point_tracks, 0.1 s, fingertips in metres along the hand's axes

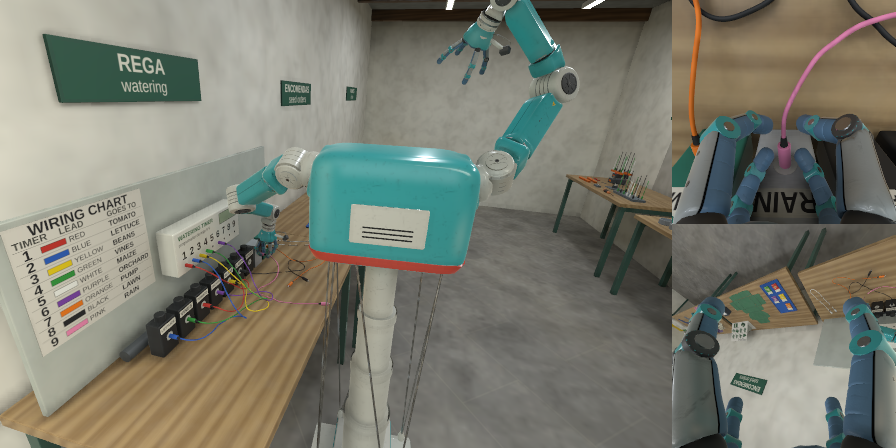R 392 -495 1042, -23 49 84, -97 -15 -18, 126, tips 0 -73 123, 72 0 123, 0 72 123, -72 0 123. L -327 137 1556, -17 90 39, 51 42 -75, 34, tips 0 24 122, 23 0 122, 0 -23 122, -24 0 122. Base. Camera 777, 5 -93 -36
0: (483.5, 27.1, 0.941)
1: (481.4, 70.1, 1.055)
2: (439.0, 59.4, 1.029)
3 thumb: (0.000, -0.073, 0.123)
4 index: (0.072, 0.000, 0.123)
5 middle: (0.000, 0.072, 0.123)
6 ring: (-0.072, 0.000, 0.123)
10: (267.2, 229.3, 1.508)
11: (266.9, 255.2, 1.535)
12: (262.9, 249.6, 1.576)
13 thumb: (0.000, 0.024, 0.122)
14 index: (0.023, 0.000, 0.122)
15 middle: (0.000, -0.023, 0.122)
16 ring: (-0.024, 0.000, 0.122)
base: (0.000, 0.000, 0.000)

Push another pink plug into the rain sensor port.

10: (266.8, 229.2, 1.509)
11: (267.1, 256.1, 1.529)
12: (261.8, 248.6, 1.583)
13 thumb: (0.000, 0.032, 0.123)
14 index: (0.032, 0.000, 0.123)
15 middle: (0.000, -0.034, 0.123)
16 ring: (-0.033, 0.000, 0.123)
